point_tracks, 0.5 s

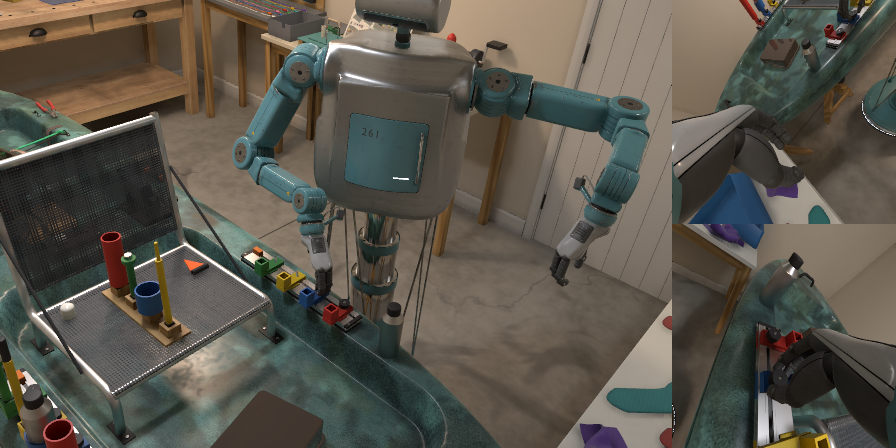R -39 159 1621, -6 83 56, 24 55 -80, 20, tips 16 28 124, 24 63 126, 6 64 126. L 513 102 1382, 19 70 69, 77 -54 34, 40, tips 15 -19 124, 24 -74 125, 6 -74 126. Base. Camera 1066, 6 -83 -55
0: (322.2, 247.3, 1.554)
1: (318.0, 280.0, 1.637)
2: (321.6, 289.9, 1.605)
3: (0.016, 0.028, 0.124)
4: (0.024, 0.063, 0.126)
5: (0.006, 0.064, 0.126)
10: (573.2, 232.2, 1.299)
11: (577.8, 262.1, 1.392)
12: (560.1, 277.5, 1.372)
13: (0.015, -0.019, 0.124)
14: (0.024, -0.074, 0.125)
15: (0.006, -0.074, 0.126)
base: (0.000, 0.000, 0.000)

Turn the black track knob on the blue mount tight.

0: (323.0, 247.0, 1.555)
1: (312.8, 281.0, 1.632)
2: (327.9, 288.6, 1.610)
3: (0.016, 0.025, 0.125)
4: (0.024, 0.067, 0.126)
5: (0.006, 0.068, 0.126)
10: (573.1, 232.2, 1.299)
11: (577.7, 262.1, 1.392)
12: (560.0, 277.5, 1.372)
13: (0.016, -0.020, 0.124)
15: (0.006, -0.073, 0.125)
